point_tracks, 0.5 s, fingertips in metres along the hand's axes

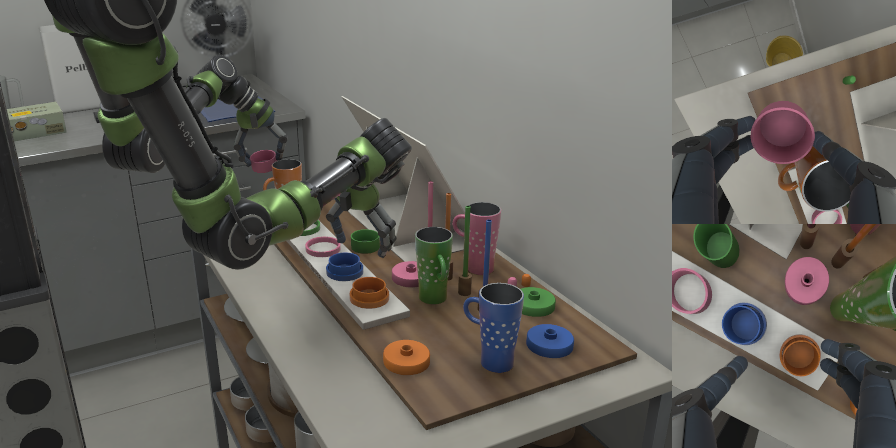R 52 34 1465, 13 82 56, 85 20 -49, 80, tips 0 -49 145, 12 48 147, -12 47 147. L -180 -167 1867, 12 82 56, 99 -10 -6, 58, tips 0 37 145, 12 -38 147, -12 -37 146. Base. Camera 1698, -4 -90 -43
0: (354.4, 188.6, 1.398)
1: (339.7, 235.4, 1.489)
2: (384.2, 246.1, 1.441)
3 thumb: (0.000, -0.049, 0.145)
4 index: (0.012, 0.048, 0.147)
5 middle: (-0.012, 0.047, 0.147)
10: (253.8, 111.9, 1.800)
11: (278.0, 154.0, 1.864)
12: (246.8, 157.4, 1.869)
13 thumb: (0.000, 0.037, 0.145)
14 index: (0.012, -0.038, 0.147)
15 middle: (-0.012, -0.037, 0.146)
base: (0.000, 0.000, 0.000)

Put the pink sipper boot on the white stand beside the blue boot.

0: (373.1, 196.5, 1.340)
1: (356.3, 245.0, 1.431)
2: (403.7, 256.4, 1.382)
5 middle: (-0.012, 0.048, 0.147)
10: (249.3, 96.6, 1.654)
11: (281.4, 135.8, 1.725)
12: (256.2, 139.6, 1.745)
13 thumb: (0.000, 0.026, 0.143)
14 index: (0.012, -0.028, 0.146)
15 middle: (-0.012, -0.028, 0.145)
